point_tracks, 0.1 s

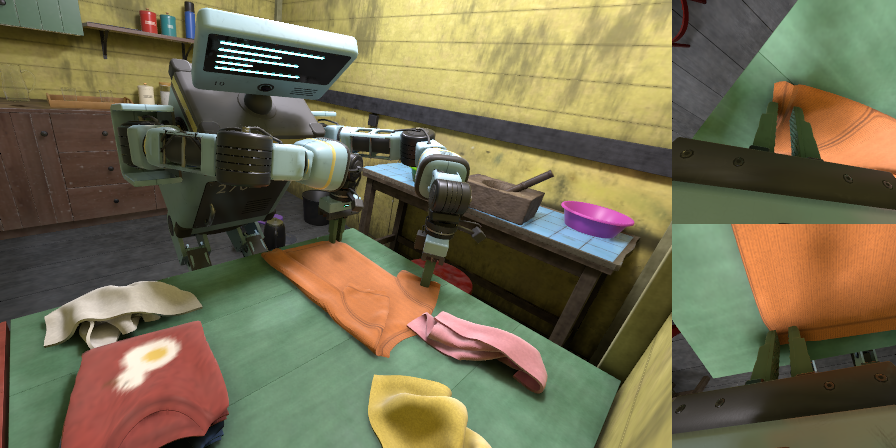R -1 38 918, -12 90 41, -76 18 -63, 13. L 214 131 775, -12 91 41, -33 35 -88, 16. Base. Camera 1203, 12 -91 -41
0: (340.0, 196.7, 0.868)
1: (338.9, 235.4, 0.928)
2: (330.1, 237.8, 0.907)
10: (437.6, 232.8, 0.726)
11: (424.3, 281.8, 0.759)
12: (425.7, 274.2, 0.791)
base: (0.000, 0.000, 0.000)

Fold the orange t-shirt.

0: (339.6, 198.0, 0.869)
1: (338.3, 236.7, 0.928)
2: (329.9, 239.0, 0.909)
10: (437.5, 234.3, 0.727)
11: (424.0, 282.9, 0.760)
12: (425.4, 275.8, 0.790)
